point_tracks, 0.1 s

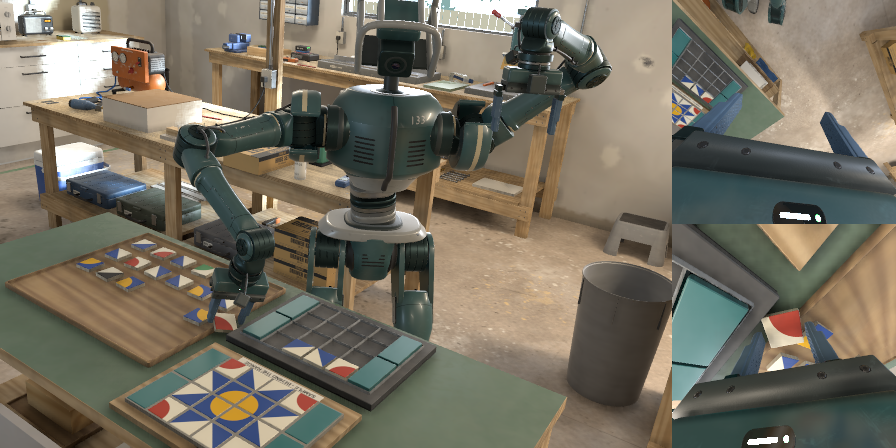R -234 199 1404, -36 76 54, -89 -12 -43, 57. L 393 -204 1376, -7 93 36, 100 5 7, 110. Base. Camera 750, 7 -93 -37
0: (241.7, 275.6, 1.339)
1: (242.7, 316.9, 1.420)
2: (208.1, 314.6, 1.387)
10: (532.3, 67.9, 1.333)
11: (552.4, 127.7, 1.380)
12: (492.0, 124.3, 1.371)
base: (0.000, 0.000, 0.000)

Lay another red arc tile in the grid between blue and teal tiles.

0: (241.6, 276.2, 1.340)
1: (242.7, 317.5, 1.421)
2: (208.0, 315.2, 1.388)
10: (532.2, 68.1, 1.333)
11: (552.3, 127.9, 1.380)
12: (491.9, 124.5, 1.371)
